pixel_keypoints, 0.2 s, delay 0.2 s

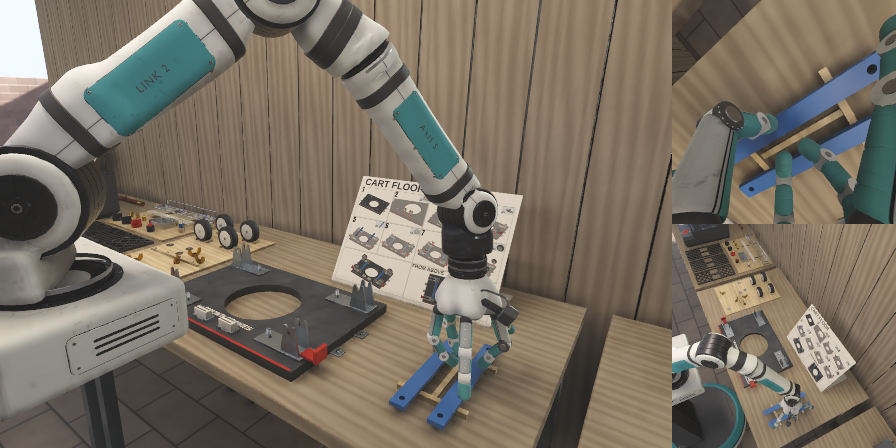R 219 223 703, 7 97 22, -79 -8 60, 31, tips 0 -24 144, 110 -36 131, 14 19 144, -14 18 144, -111 -36 131. Base. Camera 464, 1 -96 -28

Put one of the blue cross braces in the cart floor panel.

R628609505648716499611701509t500495502i503499498m504505502r497505502l498499498
